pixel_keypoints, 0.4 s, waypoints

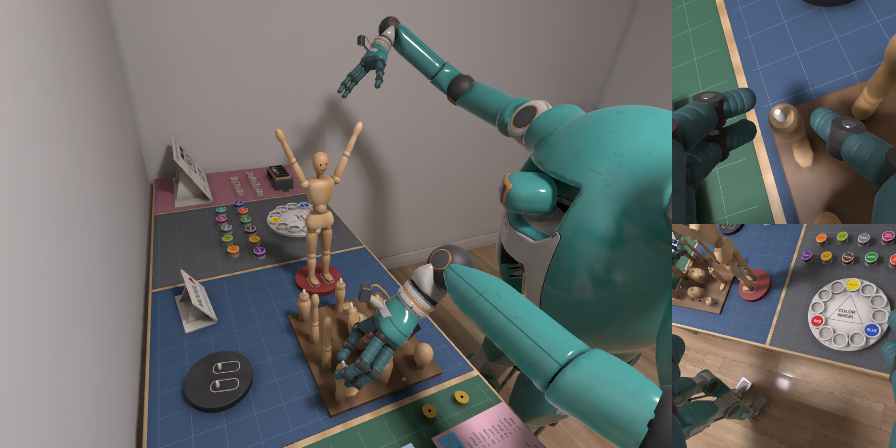R 72 -412 1065, -42 88 -23, -66 -13 74, 126, tips 0 -75 146, 12 74 147, -12 74 147. L 16 233 586, -69 71 17, -6 -29 96, 35, tips 0 26 145, 12 -26 146, -12 -26 146. Base. Camera 584, 4 -87 -49

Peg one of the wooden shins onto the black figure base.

L560641504507698499510726511t500496500i500504500m500504500
